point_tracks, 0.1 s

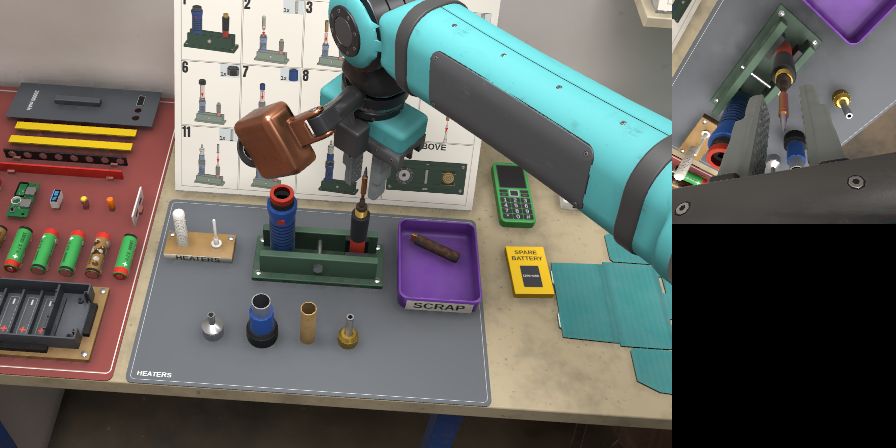R 33 -51 884, -5 64 77, 76 52 -38, 24. Camera 814, 5 -64 -77
0: (372.9, 100.4, 0.791)
1: (349.3, 169.8, 0.892)
2: (378.8, 188.8, 0.876)

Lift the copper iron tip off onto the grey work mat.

0: (372.8, 100.3, 0.791)
1: (357.1, 174.8, 0.888)
2: (370.6, 183.5, 0.880)
